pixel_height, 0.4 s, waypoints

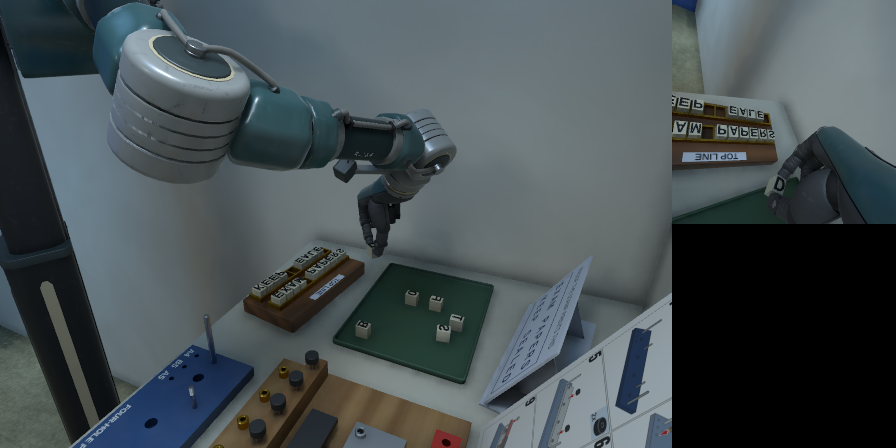R 58 336 650, 0 100 0, -35 0 94, 6, tips 15 32 124, 16 61 125, 7 44 63, -10 41 57, -22 41 52. Base. Camera 439, -1 41 91, 100 2 0

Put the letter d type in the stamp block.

R332227096500446500494t501512497i502488496m500501500r500502499l500501499 B500500500
